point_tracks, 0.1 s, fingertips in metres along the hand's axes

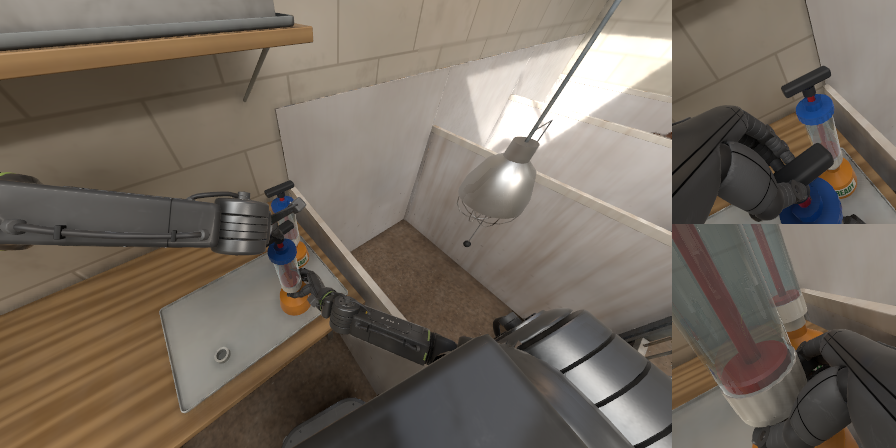R -131 183 677, -88 24 40, 10 -75 65, 48, tips 13 9 104, 17 70 105, 3 69 105, -10 69 102, -24 71 91. L -131 16 495, 24 46 86, 60 62 -50, 16, tips 13 -25 104, 17 -54 105, 4 -52 105, -11 -50 102, -23 -49 92. Base. Camera 1568, 0 -68 -73
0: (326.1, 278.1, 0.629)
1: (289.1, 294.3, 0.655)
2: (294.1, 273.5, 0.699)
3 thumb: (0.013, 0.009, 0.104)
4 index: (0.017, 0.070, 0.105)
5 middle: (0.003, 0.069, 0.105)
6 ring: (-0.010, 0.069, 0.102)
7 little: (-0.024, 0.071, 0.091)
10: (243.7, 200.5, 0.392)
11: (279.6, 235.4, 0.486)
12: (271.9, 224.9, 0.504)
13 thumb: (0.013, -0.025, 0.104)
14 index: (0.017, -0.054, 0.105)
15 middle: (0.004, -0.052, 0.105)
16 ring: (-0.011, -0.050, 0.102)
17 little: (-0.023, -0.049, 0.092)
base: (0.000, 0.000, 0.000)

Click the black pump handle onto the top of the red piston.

0: (326.1, 278.1, 0.629)
1: (289.2, 294.1, 0.655)
2: (294.1, 273.7, 0.699)
3 thumb: (0.013, 0.010, 0.104)
4 index: (0.018, 0.070, 0.105)
5 middle: (0.003, 0.070, 0.105)
10: (244.7, 203.5, 0.396)
11: (278.4, 235.3, 0.494)
12: (274.0, 229.2, 0.504)
13 thumb: (0.014, -0.067, 0.077)
14 index: (0.016, -0.027, 0.091)
15 middle: (0.004, -0.037, 0.098)
16 ring: (-0.010, -0.042, 0.099)
17 little: (-0.023, -0.050, 0.092)
